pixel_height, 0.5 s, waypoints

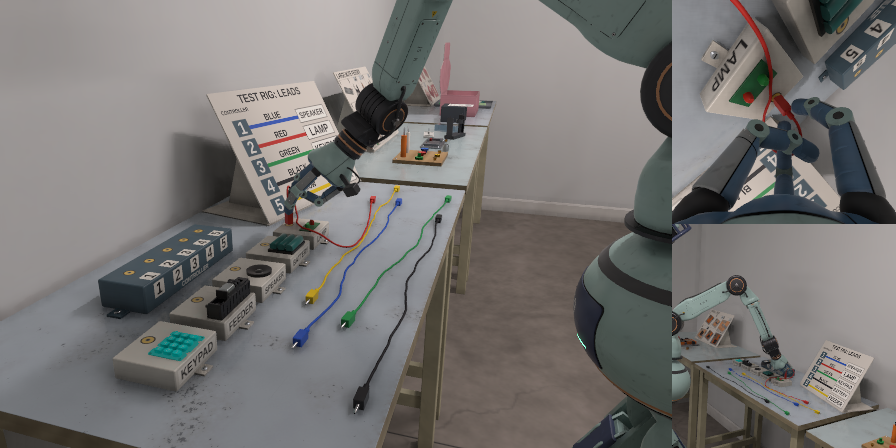R -78 315 998, -65 76 1, -76 -65 0, 28, tips 0 28 103, 16 9 147, -17 10 146. Base. Camera 378, 0 33 94, 100 0 0

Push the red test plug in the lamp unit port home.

R294207063500500500473t500500499i486492496m514491497 B500500500
